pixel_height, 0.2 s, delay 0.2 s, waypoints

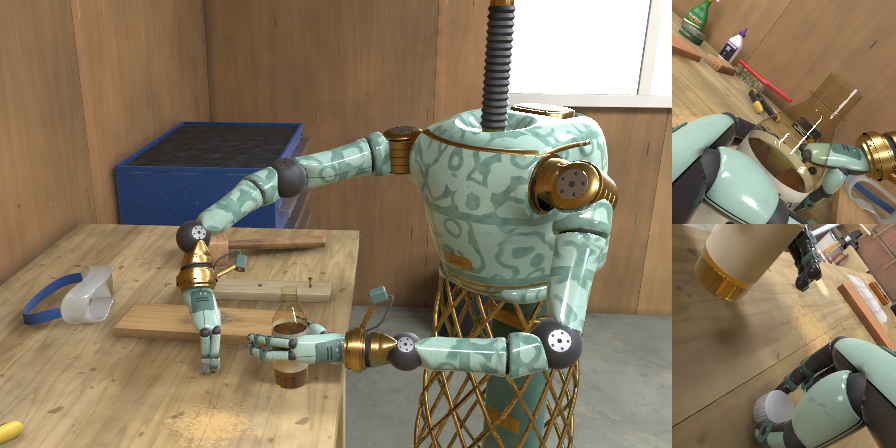R -198 568 967, 0 100 0, 24 0 -97, 13, tips 13 22 104, 13 58 105, 5 38 53. L -90 504 945, -70 5 71, 71 0 70, 80, tips 13 7 104, 17 -85 105, 3 -86 105. Camera 581, 0 33 94, 100 0 0

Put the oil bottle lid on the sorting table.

R211360012500500500487t501512497i501487497m500500501 L277330077500500499499t499499500i500499500m500500500
